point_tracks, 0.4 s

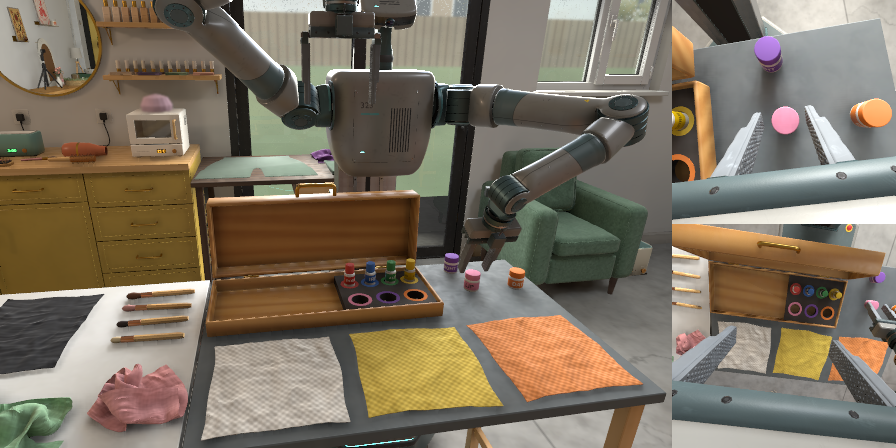R 9 -268 951, -1 93 36, 99 -5 15, 128. L 371 114 1199, -8 70 71, 99 -5 16, 58. Base. Camera 600, 1 -93 -36
0: (340.0, 36.2, 0.908)
1: (304.5, 97.3, 0.940)
2: (373.0, 97.0, 0.962)
10: (487.5, 235.0, 1.114)
11: (486.3, 264.3, 1.206)
12: (459.3, 266.1, 1.193)
base: (0.000, 0.000, 0.000)

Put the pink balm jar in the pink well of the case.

10: (486.7, 241.3, 1.120)
11: (485.5, 270.0, 1.212)
12: (458.7, 271.9, 1.199)
